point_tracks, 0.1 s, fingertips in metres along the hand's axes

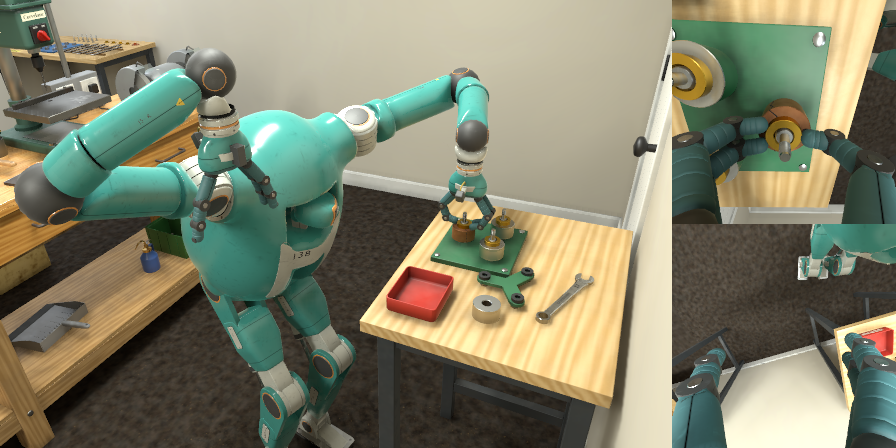R -168 -15 903, 5 86 50, 68 -40 62, 126, tips 0 -75 146, 12 74 147, -12 74 147. L 315 4 1334, 4 86 51, -87 -22 44, 31, tips 0 25 130, 12 -23 131, -12 -23 131. Base. Camera 1591, -5 -86 -50
0: (222.6, 146.6, 0.843)
1: (197.4, 231.9, 0.858)
2: (267.2, 197.6, 0.948)
3 thumb: (0.000, -0.075, 0.146)
4 index: (0.012, 0.074, 0.147)
5 middle: (-0.012, 0.074, 0.147)
10: (467.1, 180.7, 1.272)
11: (453.1, 222.2, 1.345)
12: (473.5, 226.7, 1.322)
13 thumb: (0.000, 0.025, 0.130)
14 index: (0.012, -0.023, 0.131)
15 middle: (-0.012, -0.023, 0.131)
base: (0.000, 0.000, 0.000)

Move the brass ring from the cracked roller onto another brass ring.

0: (222.8, 146.7, 0.843)
1: (197.5, 231.9, 0.858)
2: (267.3, 197.7, 0.948)
10: (467.5, 180.6, 1.271)
11: (454.3, 222.4, 1.343)
12: (473.2, 226.5, 1.322)
13 thumb: (0.000, 0.020, 0.127)
14 index: (0.012, -0.022, 0.129)
15 middle: (-0.012, -0.022, 0.129)
